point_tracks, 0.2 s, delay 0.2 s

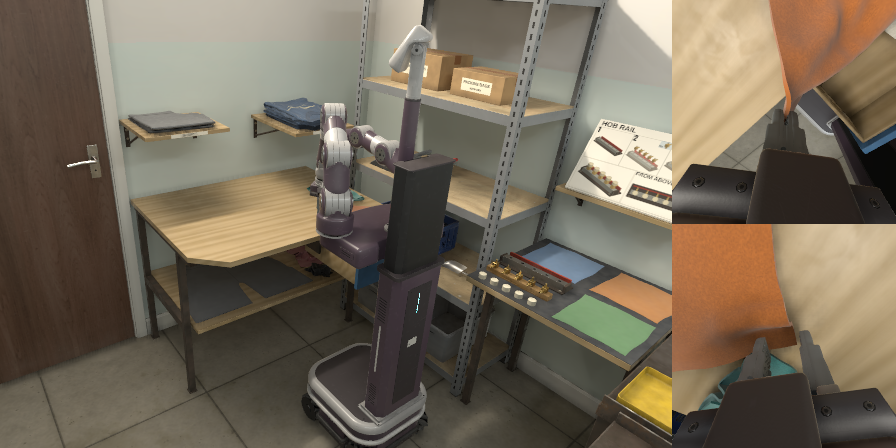R -47 -121 2341, -1 91 42, -99 -5 10, 34. L -64 -53 2034, -9 88 47, 95 21 -21, 3. Base. Camera 1744, 6 -90 -43
0: (325.2, 174.5, 2.290)
1: (330.8, 198.3, 2.339)
2: (319.7, 197.7, 2.344)
10: (322.0, 184.3, 1.978)
11: (322.3, 211.0, 2.032)
12: (317.2, 209.9, 2.037)
base: (0.000, 0.000, 0.000)

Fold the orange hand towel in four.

0: (324.8, 179.8, 2.302)
1: (330.2, 203.3, 2.350)
2: (320.4, 202.9, 2.355)
10: (322.0, 184.3, 1.978)
11: (322.0, 210.9, 2.032)
12: (317.5, 209.9, 2.037)
